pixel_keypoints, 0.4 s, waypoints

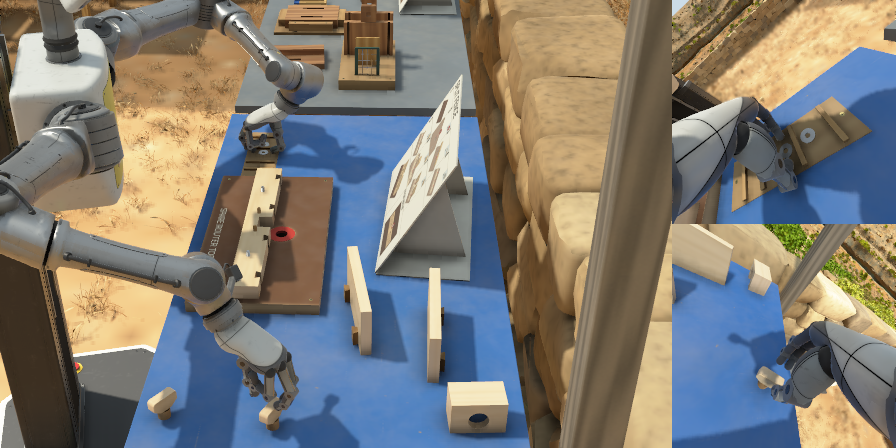R -110 275 1548, 1 84 54, 87 27 -43, 33, tips 15 26 134, 26 75 136, 7 75 135, -11 44 71. L -182 -181 2385, 1 84 54, 100 2 -5, 20, tips 16 -25 122, 17 -76 123, 7 -47 80, -11 -43 71. Camera 1923, -1 -84 -54

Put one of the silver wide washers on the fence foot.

R428666500417742501446760499t500500500i500500500m499500500r500499501 L424327501434392500421392500t501495500i500504501m500500500r500500500
